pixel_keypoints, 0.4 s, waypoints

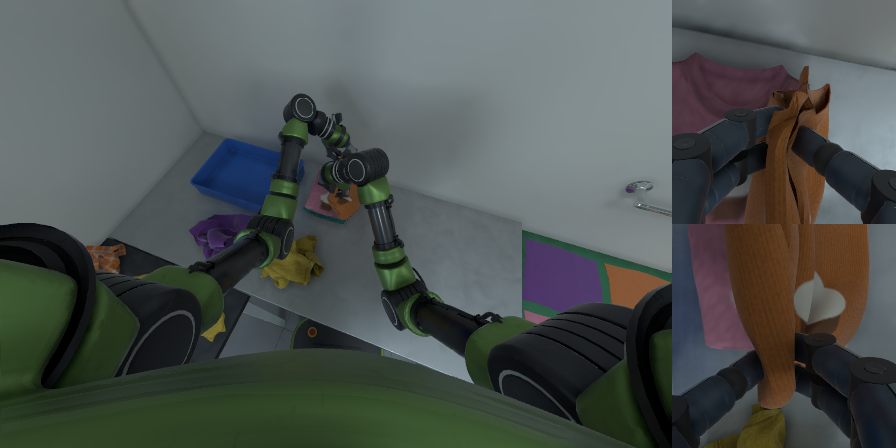R -1 -107 745, -2 20 98, 95 30 -4, 4, tips 0 -17 145, 12 3 147, -12 5 147. L 30 -232 810, 28 26 92, 93 15 -33, 3, tips 0 12 145, 12 -7 147, -12 -10 145. Base. Head 5 62. Camera 784, 0 -47 -88

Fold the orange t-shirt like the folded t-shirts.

R490427525488447521492450522t500519492i500484492m500486493 L491370522502401521499400517t500484493i500515493m500510496 B500500500
